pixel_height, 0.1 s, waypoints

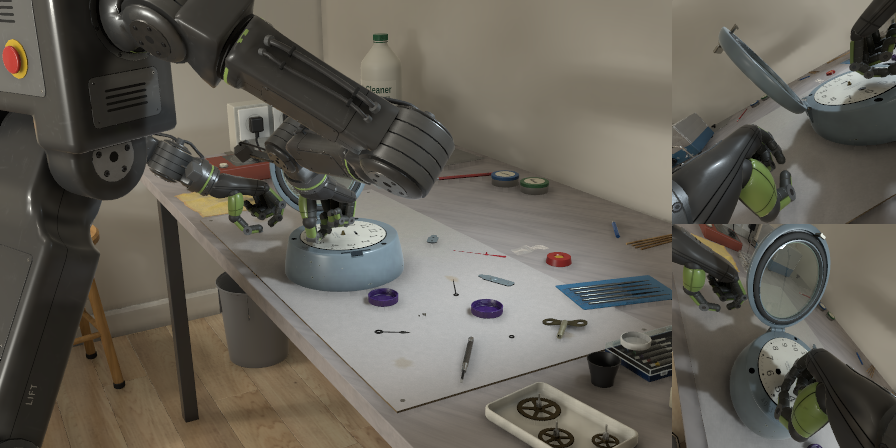R -44 487 1310, -2 100 3, 47 -1 88, 0, tips 17 40 106, 19 53 108, 7 44 71, -10 41 62, -21 39 57. L -151 529 1493, 36 93 -8, -88 31 -37, 3, tips 17 -34 107, 18 -60 107, 6 -43 74, -10 -40 66, -21 -39 59. Base. Camera 554, -1 33 94, 100 4 0

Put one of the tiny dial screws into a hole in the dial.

R324238075500499499501t500501499i500499499m500500500r500500500l500500500 L267230025500498501501t500500500i500500500m500500500r500500499l500500500 B500500500
